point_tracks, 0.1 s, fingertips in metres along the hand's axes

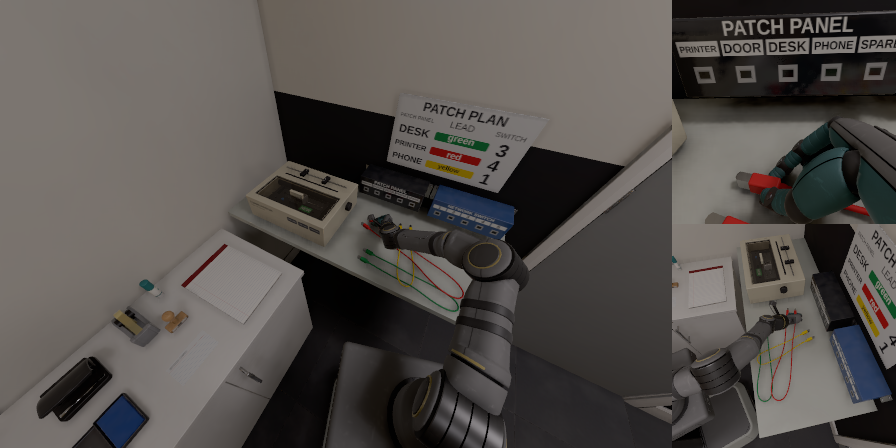R 159 -9 922, -49 7 87, 74 -50 45, 1, tips 13 29 104, 15 48 105, 5 37 55. Base. Camera 693, 0 -67 -75
0: (394.7, 218.5, 0.818)
1: (372.0, 222.2, 0.918)
2: (375.4, 219.7, 0.927)
3 thumb: (0.013, 0.029, 0.104)
4 index: (0.015, 0.048, 0.105)
5 middle: (0.005, 0.037, 0.055)
base: (0.000, 0.000, 0.000)

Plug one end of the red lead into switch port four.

0: (398.2, 215.8, 0.804)
1: (374.4, 219.5, 0.903)
2: (377.9, 217.6, 0.912)
3 thumb: (0.014, 0.042, 0.100)
4 index: (0.016, 0.035, 0.100)
5 middle: (0.005, 0.037, 0.054)
base: (0.000, 0.000, 0.001)
